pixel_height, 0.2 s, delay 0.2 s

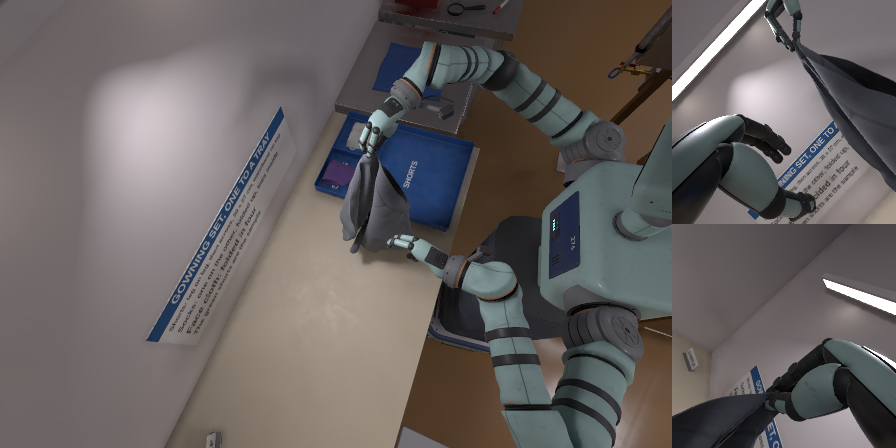R 15 571 403, -40 86 -31, -68 -50 -54, 0, tips 14 32 105, 18 40 105, 3 37 105. L 82 694 225, -53 79 30, 69 61 -39, 45, tips 13 -10 105, 18 -68 105, 4 -69 105. Base. Camera 1213, -9 92 39, 100 10 0

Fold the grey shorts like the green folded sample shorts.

R368151643500500500501t505542471i496472481m502486490 L406268523510517501506t500503500i500496500m500497500 B500500500
